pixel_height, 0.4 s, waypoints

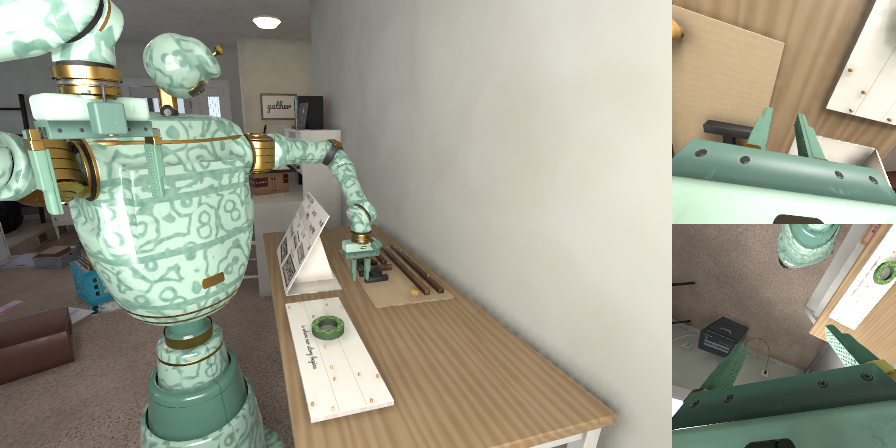R -294 89 435, 0 100 0, 59 0 81, 110. L 75 475 1006, -1 100 0, -96 -1 -27, 32. Base. Camera 548, 0 29 96, 100 1 0

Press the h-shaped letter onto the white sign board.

R110194459 L373263061500499499500 B500500500
